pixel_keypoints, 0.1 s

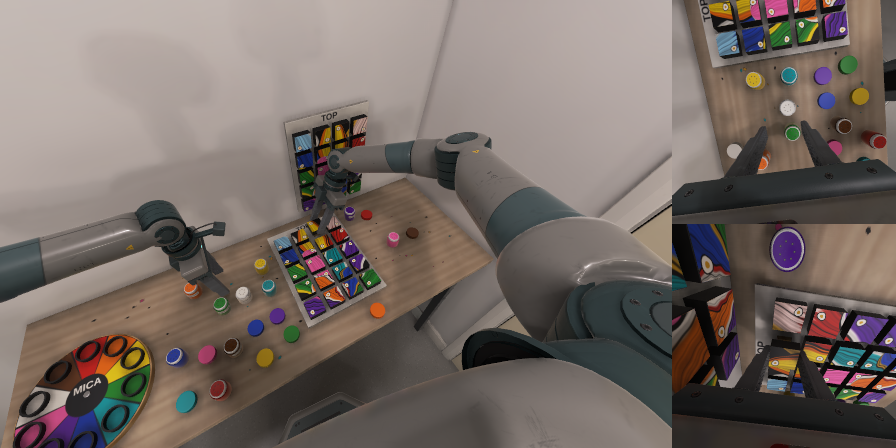R -66 2 920, -33 73 59, 48 67 -56, 49. L -314 153 706, 9 60 80, 47 68 -56, 62. Base. Camera 1584, 0 -64 -77

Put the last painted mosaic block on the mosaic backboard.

R491461507477493503484509510 L362550500 B500500500
